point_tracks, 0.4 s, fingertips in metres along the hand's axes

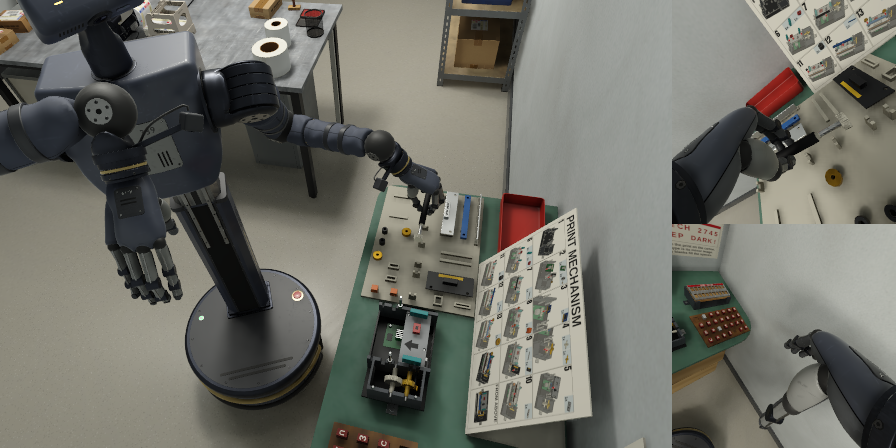R -242 52 675, 8 61 79, 22 76 -61, 96, tips 15 -12 123, 21 106 124, 4 106 125, -13 107 122, -28 104 102. L 232 -42 1189, 17 62 76, -95 -10 29, 10, tips 15 -34 124, 24 -59 126, 6 -60 125, -10 -41 58, -21 -41 53. Base. Camera 1020, -8 -61 -79
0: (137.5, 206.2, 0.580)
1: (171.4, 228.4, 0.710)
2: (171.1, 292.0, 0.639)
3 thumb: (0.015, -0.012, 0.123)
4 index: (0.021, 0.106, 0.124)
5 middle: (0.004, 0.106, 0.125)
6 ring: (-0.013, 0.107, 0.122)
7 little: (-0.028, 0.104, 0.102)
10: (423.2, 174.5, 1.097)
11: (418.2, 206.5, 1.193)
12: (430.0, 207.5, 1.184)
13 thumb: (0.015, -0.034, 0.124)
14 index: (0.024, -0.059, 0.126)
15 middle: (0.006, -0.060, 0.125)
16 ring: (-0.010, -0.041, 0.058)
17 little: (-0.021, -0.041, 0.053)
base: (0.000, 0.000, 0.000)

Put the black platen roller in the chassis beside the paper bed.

0: (137.4, 206.5, 0.580)
1: (171.3, 228.6, 0.710)
2: (171.0, 292.3, 0.639)
10: (413.3, 187.8, 1.013)
11: (412.9, 221.6, 1.106)
12: (421.3, 222.2, 1.100)
13 thumb: (0.018, -0.055, 0.117)
14 index: (0.022, -0.046, 0.121)
15 middle: (0.005, -0.051, 0.121)
16 ring: (-0.010, -0.042, 0.056)
17 little: (-0.021, -0.042, 0.051)
